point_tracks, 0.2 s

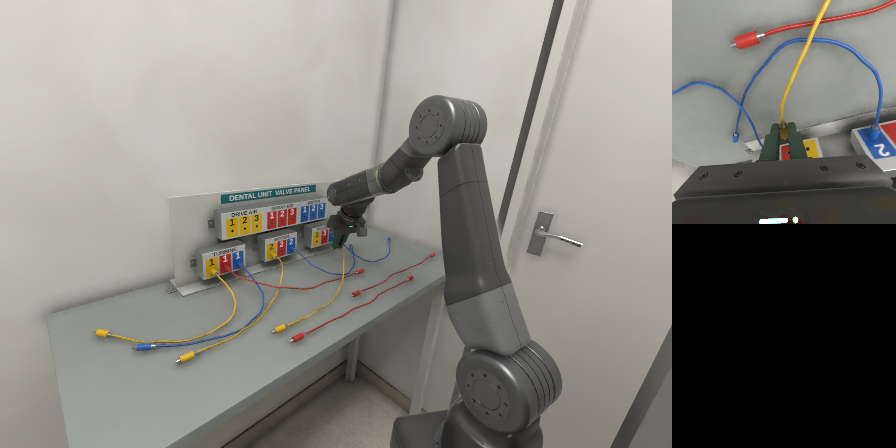R 6 69 1017, -28 72 63, -86 9 -49, 11. Base. Camera 1298, 8 -95 -31
0: (347.7, 217.1, 0.941)
1: (340.7, 243.0, 1.024)
2: (332.6, 244.2, 1.009)
base: (0.000, 0.000, 0.000)

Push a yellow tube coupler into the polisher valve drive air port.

0: (342.8, 215.1, 0.951)
1: (332.7, 241.3, 1.028)
2: (327.9, 242.4, 1.016)
